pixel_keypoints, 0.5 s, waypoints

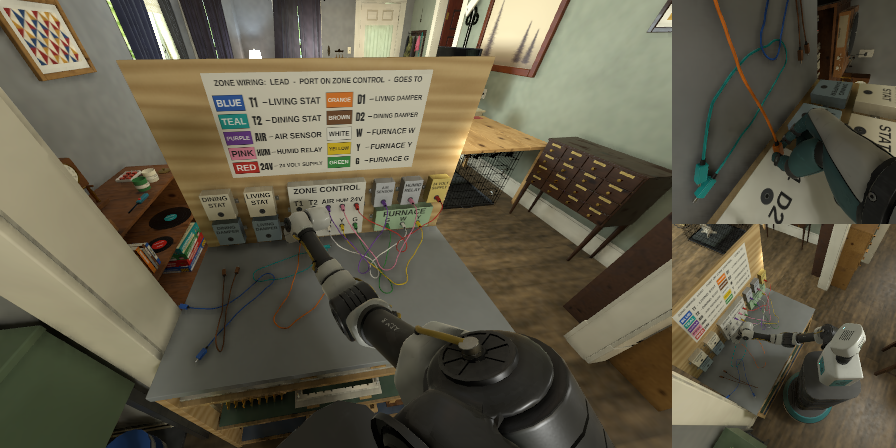R -139 51 902, 9 11 99, -96 29 5, 1, tips 18 35 124, 16 59 126, 7 45 63, -10 43 56, -22 41 51. Base. Head -38 39. Camera 1554, 0 -77 -63

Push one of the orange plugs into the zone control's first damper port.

R456515499466516499463518499t499509497i501491497m500500500r500499500l500500500 B500500500 E500500
